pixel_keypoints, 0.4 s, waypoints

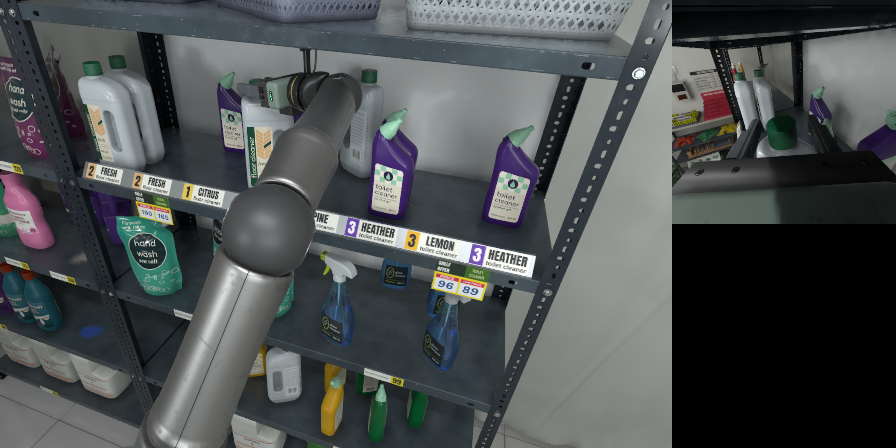R -163 -284 848, -76 -28 58, 65 -39 65, 62. Base. Camera 1240, 3 -84 -54

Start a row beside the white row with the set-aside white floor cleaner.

R462301500412295515428290486 B500500500
